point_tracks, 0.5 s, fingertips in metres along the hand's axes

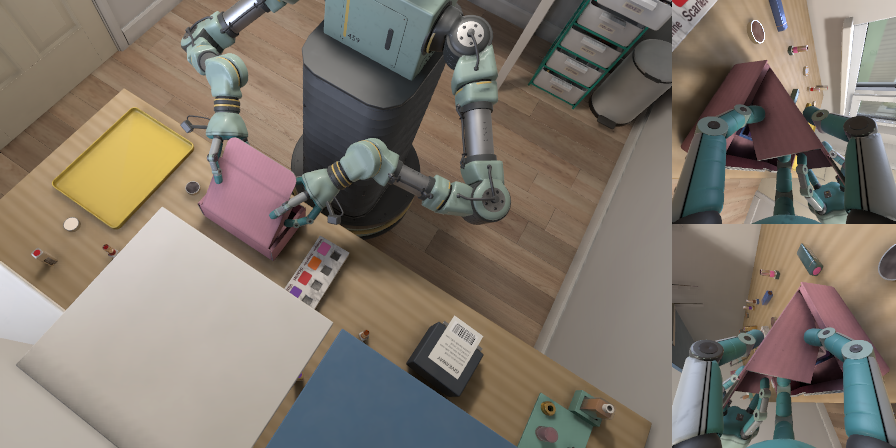R -258 -110 1022, -3 99 13, 31 -11 94, 53, tips 0 -34 146, 30 17 147, -30 17 147. L -128 -28 998, -83 48 27, -22 17 -96, 50, tips 0 33 146, 29 -17 147, -28 -16 146. Base. Camera 1035, 7 -38 -92
0: (226.2, 125.0, 1.007)
1: (217.5, 176.8, 0.988)
2: (234.4, 176.5, 1.057)
3 thumb: (0.000, -0.034, 0.146)
4 index: (0.030, 0.017, 0.147)
5 middle: (-0.030, 0.017, 0.147)
10: (322.3, 184.7, 0.965)
11: (274.2, 213.2, 0.965)
12: (284.5, 208.8, 1.032)
13 thumb: (0.000, 0.033, 0.146)
14 index: (0.029, -0.017, 0.147)
15 middle: (-0.028, -0.016, 0.146)
base: (0.000, 0.000, 0.000)

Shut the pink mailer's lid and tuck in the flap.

0: (221.7, 108.4, 0.979)
1: (217.5, 163.2, 0.960)
2: (233.1, 160.1, 1.050)
3 thumb: (0.000, -0.044, 0.147)
4 index: (0.039, 0.022, 0.147)
5 middle: (-0.038, 0.022, 0.147)
10: (321.9, 185.0, 0.966)
11: (274.0, 213.4, 0.966)
12: (284.1, 209.1, 1.031)
13 thumb: (0.000, 0.032, 0.146)
14 index: (0.029, -0.017, 0.146)
